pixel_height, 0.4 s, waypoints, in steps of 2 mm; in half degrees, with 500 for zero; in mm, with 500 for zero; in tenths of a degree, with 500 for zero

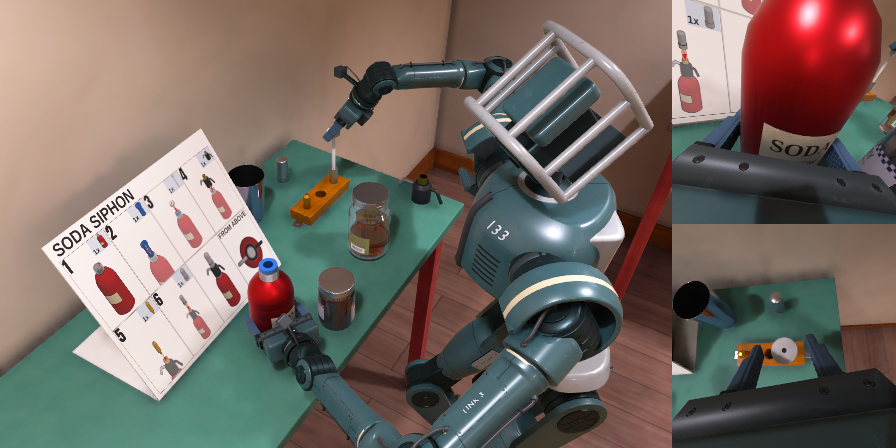R -5 888 1362, -53 82 23, 40 -1 92, 59. L -137 1035 883, -48 17 86, 87 0 49, 93. Base. Camera 1914, 0 66 75, 100 0 0

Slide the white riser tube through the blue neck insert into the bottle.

R333128513500500500465 L270311440500500500483 B500500500
